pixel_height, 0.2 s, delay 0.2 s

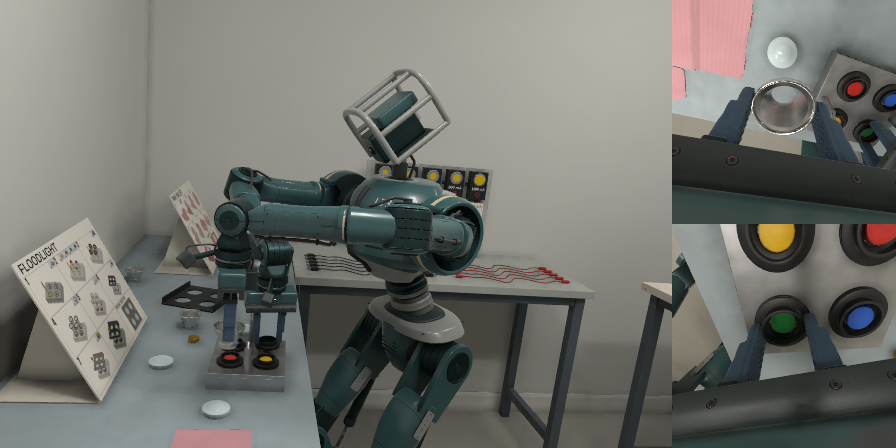R -110 510 1153, -2 100 9, -97 1 -25, 40. L -162 402 942, -1 100 1, -17 -1 99, 59. Base. Camera 574, 2 20 98, 100 -9 0

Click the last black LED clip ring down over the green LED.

R267339057500500500490 L228326172500500500490 B500500500
